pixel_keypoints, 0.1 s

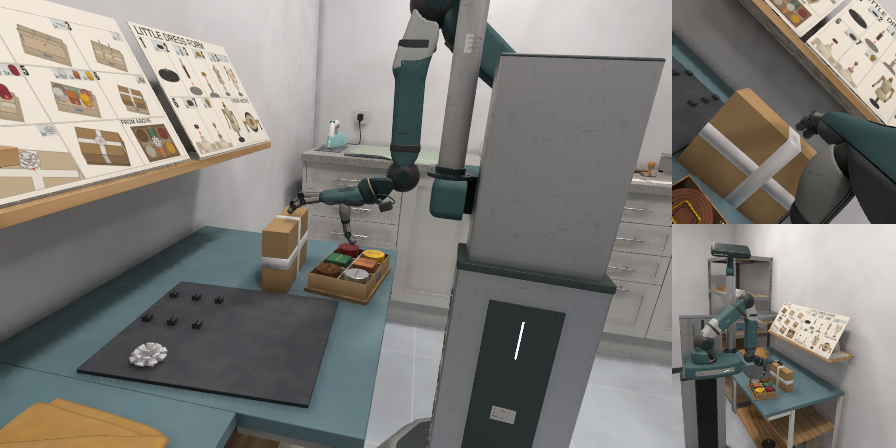R -41 15 994, -44 84 32, -89 -46 -1, 96, tips 15 -36 106, 21 130 107, 5 130 108. Base. Camera 439, 6 -95 -30

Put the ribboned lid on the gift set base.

R502438497503518498460486498t500504504i500493505m500494505 B500500500
